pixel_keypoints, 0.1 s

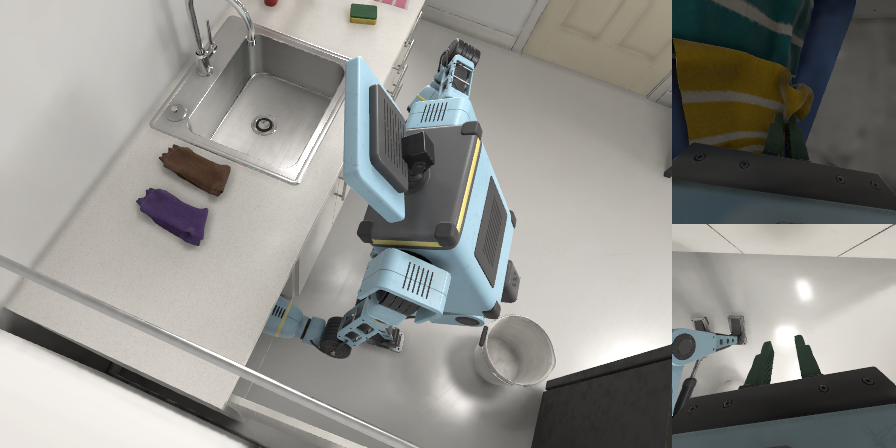R 244 -223 1921, -9 43 90, 14 -89 43, 30. L -445 237 1595, -78 2 62, -52 -57 -64, 6. Base. Camera 2173, 7 -43 -90

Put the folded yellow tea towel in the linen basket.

R567389500 L385609504361604506365608502 B500500500
